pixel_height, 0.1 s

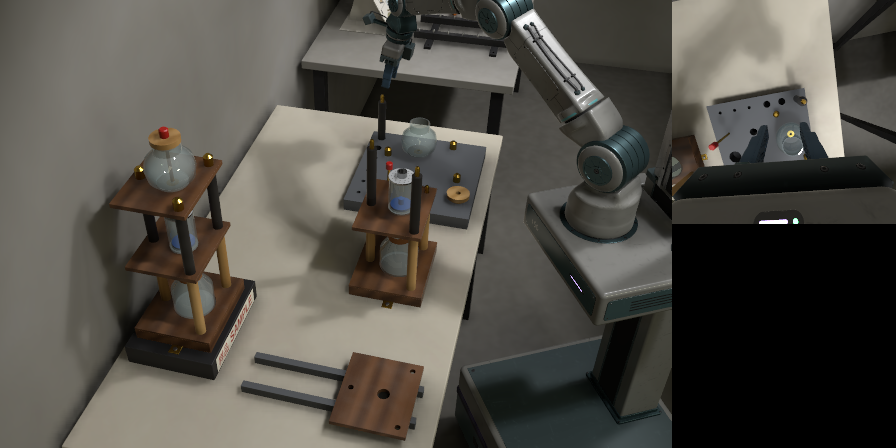R 120 1101 1912, -15 99 7, 36 -1 93, 44. Base. Camera 1325, -1 64 77, 100 2 0

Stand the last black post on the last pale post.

R389079196500501502500 B500500500
